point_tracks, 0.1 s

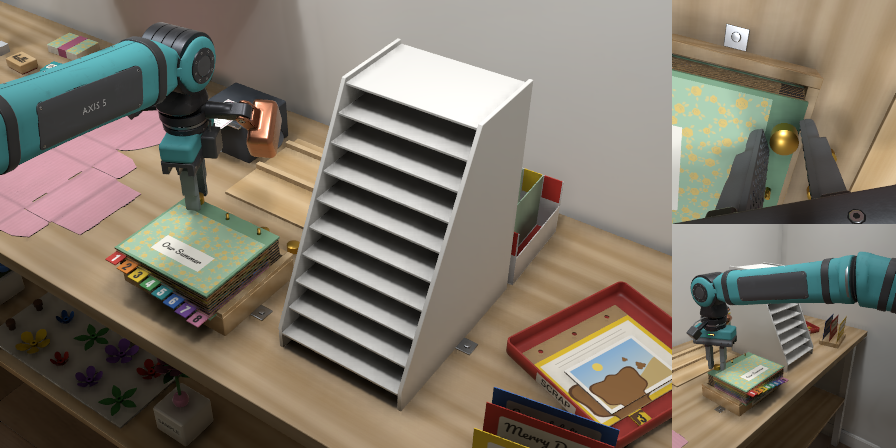R -206 -43 1326, 2 79 62, 17 -61 77, 26. Base. Camera 884, -2 -78 -62
0: (185.2, 124.5, 1.252)
1: (190.8, 203.2, 1.308)
2: (199.7, 185.0, 1.344)
base: (0.000, 0.000, 0.000)

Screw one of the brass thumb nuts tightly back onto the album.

0: (185.8, 125.0, 1.252)
1: (201.7, 202.3, 1.310)
2: (190.3, 186.3, 1.342)
